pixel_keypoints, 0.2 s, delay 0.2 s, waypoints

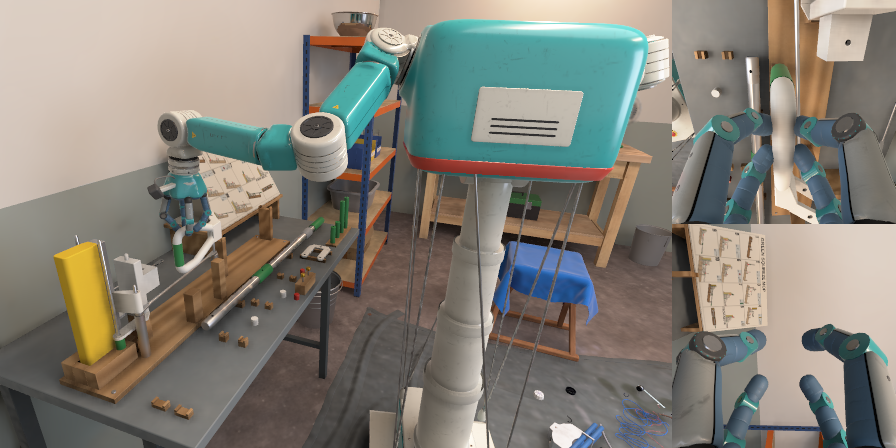R 279 -333 1166, -99 -6 11, 10 -91 39, 42, tips 0 -28 123, 28 0 123, 0 28 123, -28 0 123. L -325 8 844, -11 92 38, -88 9 -47, 22, tips 0 17 122, 18 0 122, 0 -18 122, -17 0 122. Base. Camera 584, 4 -93 -37

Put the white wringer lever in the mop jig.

R631336499591347497591320501t500500499i500500500m500501500r500500500 L349433503345512508358509500t500480488i469501479m501530479r530501479 B500500500
